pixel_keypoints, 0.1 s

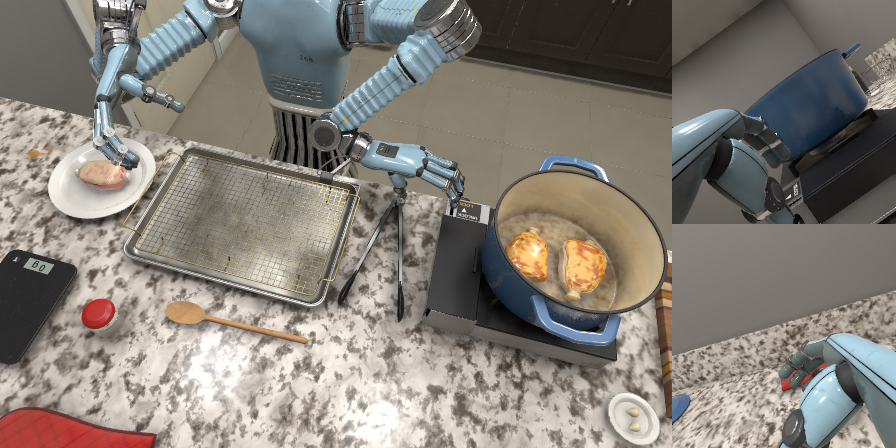R -315 -161 775, 76 57 29, -40 78 -48, 108, tips 16 23 126, 25 155 127, 7 155 127, -11 156 122, -28 156 103. L 186 -50 923, 40 66 64, -84 -1 54, 99, tips 16 -31 128, 25 -147 128, 6 -147 128, -14 -152 122, -28 -151 106. Camera 880, 1 -53 -85

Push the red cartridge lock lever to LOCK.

R254291500338324500295399500 L561371468550442474609440468t500500498i500500500m500500500r502504501l500500500
